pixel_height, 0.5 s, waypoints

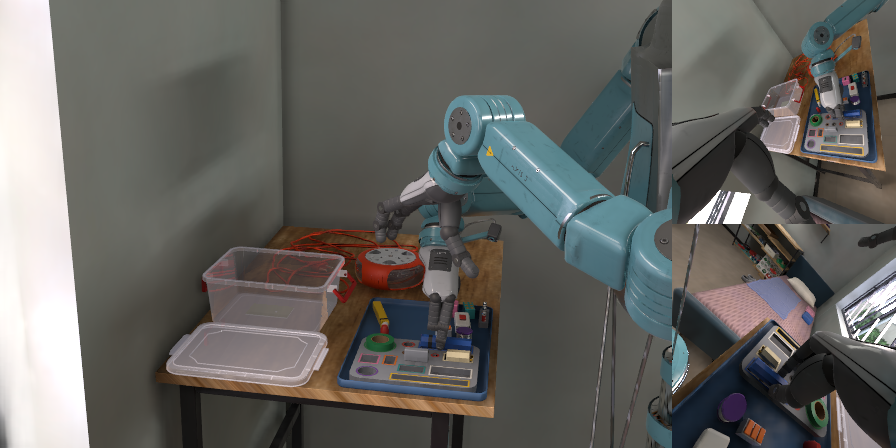R 167 566 1217, -2 100 -2, -19 -2 -98, 5, tips 15 33 124, 15 62 125, 7 44 63. L 118 374 1031, 0 100 0, 56 0 -83, 96, tips 15 36 106, 21 -129 107, 4 -130 108. Base. Camera 598, 0 30 95, 100 -1 0

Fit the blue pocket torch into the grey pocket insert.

R440336033500500500505t500497500i500503500m500500500 Lt500500501m500500500
